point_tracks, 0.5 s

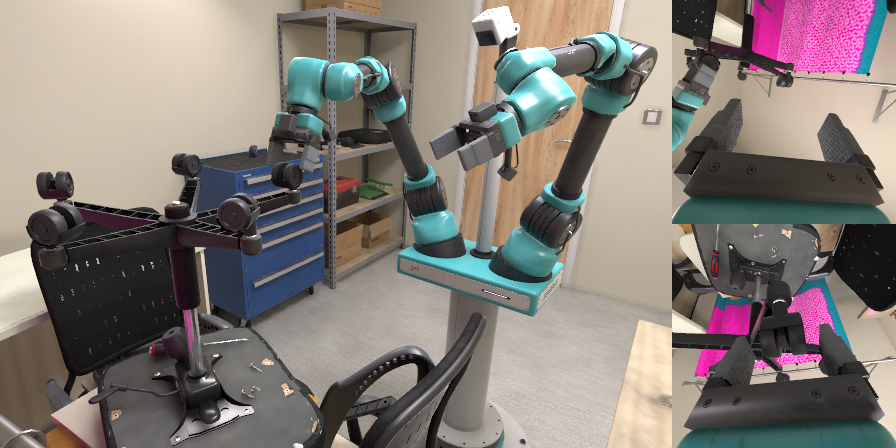R -98 -130 923, -21 98 -3, 85 17 -50, 80. L 203 -125 748, -87 49 -5, 23 31 -92, 94. Camera 1415, 0 -95 -32
0: (301.2, 108.4, 0.927)
1: (271.3, 160.3, 0.948)
2: (308.1, 164.7, 0.898)
10: (509.8, 118.4, 0.755)
11: (468.4, 157.1, 0.696)
12: (436.7, 146.5, 0.801)

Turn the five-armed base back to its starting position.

0: (318.7, 79.4, 0.973)
1: (287.5, 129.3, 0.998)
2: (328.6, 132.2, 0.940)
10: (509.8, 118.4, 0.755)
11: (468.5, 157.1, 0.696)
12: (436.7, 146.5, 0.801)
